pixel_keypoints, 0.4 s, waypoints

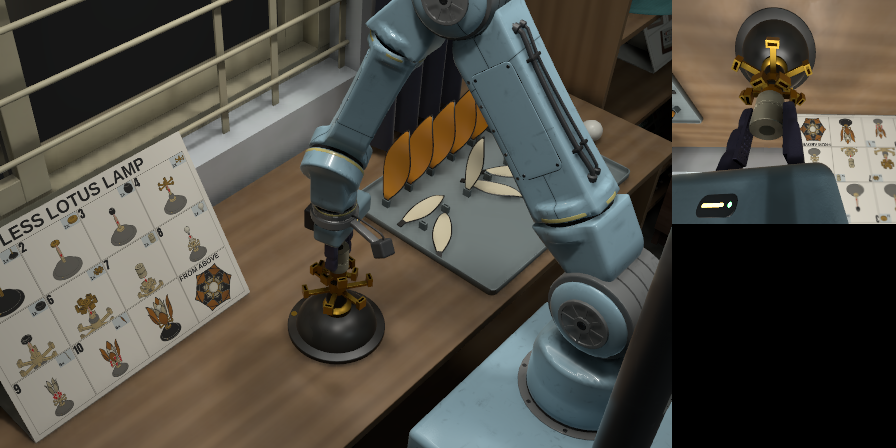R -4 55 1376, -2 74 67, -49 58 -65, 32. Base. Camera 1139, 2 -74 -67

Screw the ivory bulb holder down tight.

R493456507498544495485546518
